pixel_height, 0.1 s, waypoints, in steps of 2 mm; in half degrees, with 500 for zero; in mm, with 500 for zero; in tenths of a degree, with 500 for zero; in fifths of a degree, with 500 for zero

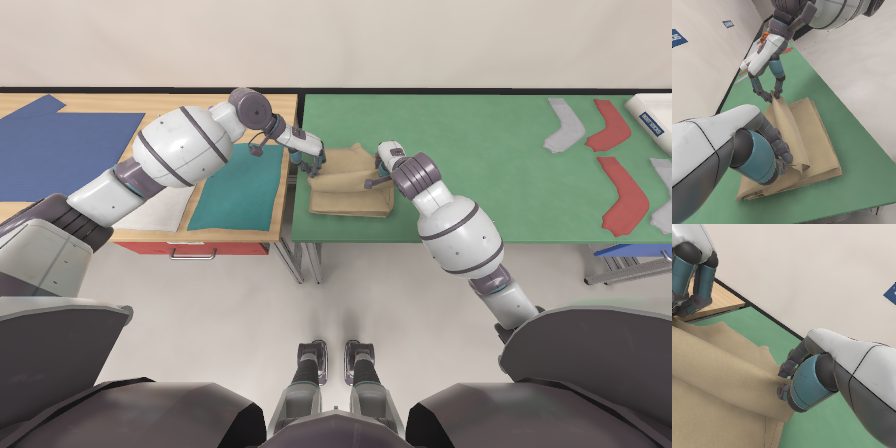R 149 587 492, -1 97 26, -3 -26 96, 1, tips 21 52 151, 31 74 154, 5 74 154. L -85 578 485, 0 100 0, -99 0 -17, 0, tips 14 -56 150, 31 -65 154, 6 -68 154. Base. Head 0 63. Camera 1514, 0 89 45, 100 0 0

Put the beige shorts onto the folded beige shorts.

R381174460502502500499t504525489i499479491m501489495 L309174464500501500500t511475488i498520490m500509495 B500500500
